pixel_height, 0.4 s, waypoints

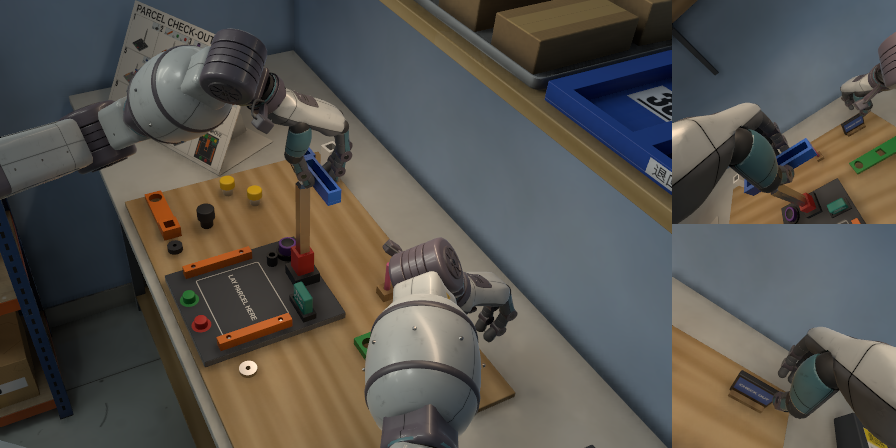R 258 936 824, 7 100 3, 89 -8 45, 27, tips 22 34 153, 30 81 154, 6 82 154. L -6 730 979, 5 100 3, -90 6 -44, 18, tips 21 -39 153, 30 -77 154, 6 -78 155. Base. Camera 1057, 2 65 76, 100 -3 0

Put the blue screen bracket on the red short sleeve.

R472331121500500500501t500500500i500500500m500500500 L317241177501501501485t502476492i500516495m500509497 B500500500
